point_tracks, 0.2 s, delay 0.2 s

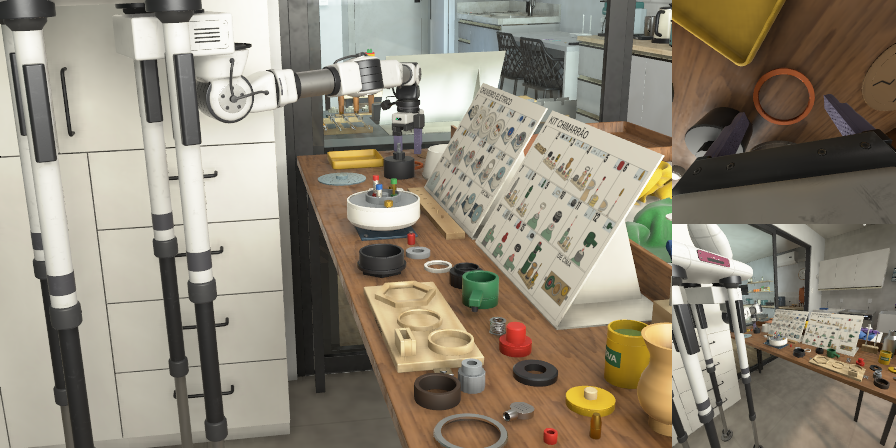R 207 -202 2288, 3 96 28, 54 -25 81, 106. Base. Camera 527, -3 -96 -29
0: (407.1, 110.5, 2.255)
1: (396.9, 156.4, 2.237)
2: (417.4, 148.6, 2.339)
base: (0.000, 0.000, 0.000)

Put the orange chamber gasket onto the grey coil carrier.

0: (407.2, 114.1, 2.258)
1: (397.2, 160.1, 2.241)
2: (417.7, 151.9, 2.342)
